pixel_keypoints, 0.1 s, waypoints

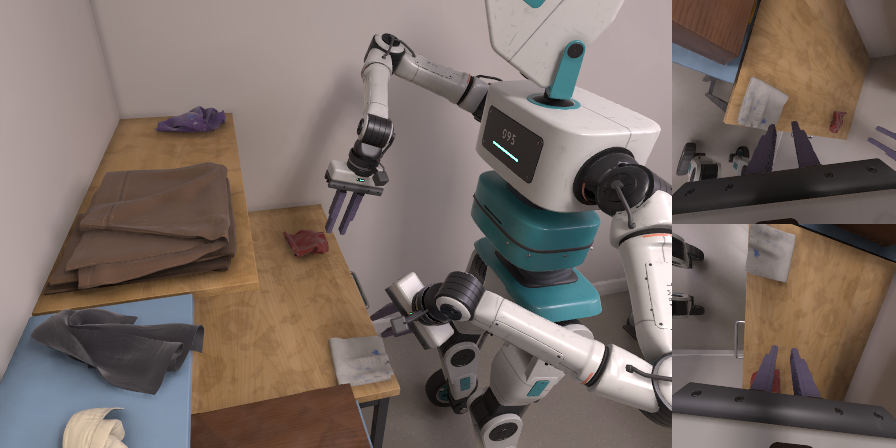R 0 8 1040, -32 78 53, -92 -12 -37, 24. L 97 207 896, -37 36 85, -55 -83 11, 29. Base. Camera 1575, 3 -83 -55

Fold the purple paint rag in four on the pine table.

R505408503496473503480470503 L570629495535621501545659497 B500500500
